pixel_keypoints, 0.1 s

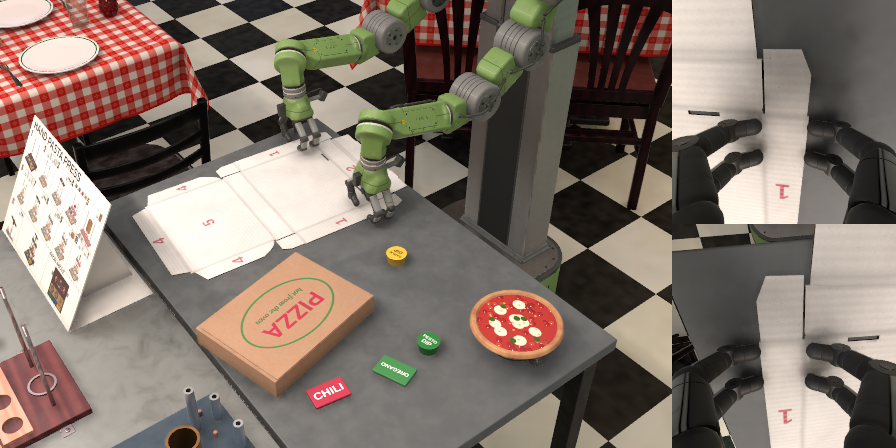R -94 -213 2225, 8 82 56, 50 45 -74, 44, tips 18 -30 130, 18 30 130, -18 30 130, -18 -30 130. L 80 -32 1996, -2 72 70, 52 60 -60, 44, tips 18 30 130, 18 -30 130, -18 -30 130, -18 30 130. Base. Camera 1241, -3 -77 -63

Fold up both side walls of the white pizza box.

R464321501462373502475389500t500500500i500500500m500500500r500500500 L538419506543487505527461507t500501500i500500500m500500500r500500501 B500500500
